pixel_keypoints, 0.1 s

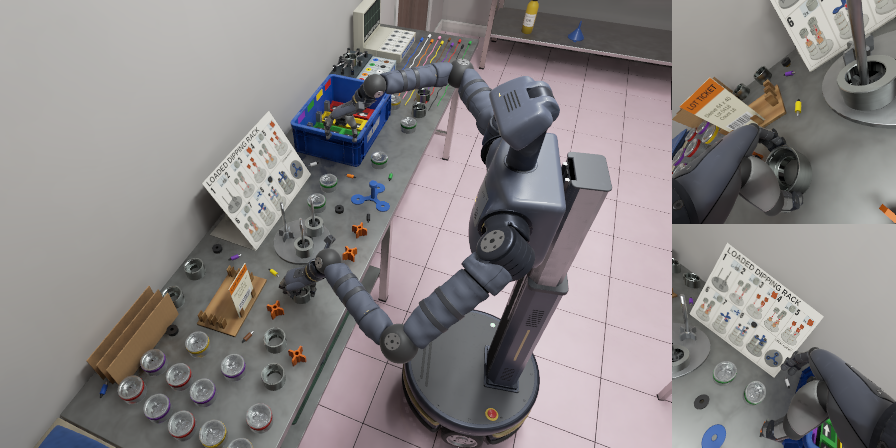R 20 -303 1704, 0 75 66, -95 -20 24, 78, tips 15 1 125, 24 93 126, 6 93 126, -10 40 66, -21 39 60. L -112 212 1547, 4 68 74, 98 12 -17, 56, tips 15 -9 124, 24 -80 125, 6 -79 125, -9 -41 58, -21 -39 53. Base. Camera 1305, -4 -67 -74

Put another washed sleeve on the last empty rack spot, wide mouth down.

R503321499518374491488368496t500499500i500501500m500501500r500500500l499500500 L459556483472593487453588485t502466493i498516498m500516496r500500499l500500500 B500500500
